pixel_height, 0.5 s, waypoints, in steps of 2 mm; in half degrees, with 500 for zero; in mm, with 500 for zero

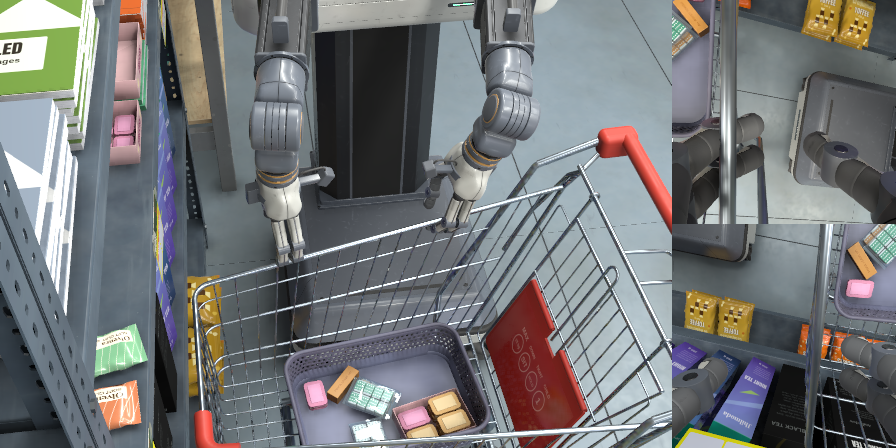R -99 1037 939, -5 99 12, 35 14 -93, 73, tips 0 -46 145, 12 45 147, -12 45 147. L 149 1081 1023, -37 92 9, -23 -19 95, 25, tips 0 21 145, 12 -21 146, -12 -20 146. Camera 1913, -1 73 68, 100 1 0

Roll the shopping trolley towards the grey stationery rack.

R283254413501514500501t500500500i500500500m500500500 L434209416500500500485t500500500i500518495m500500500
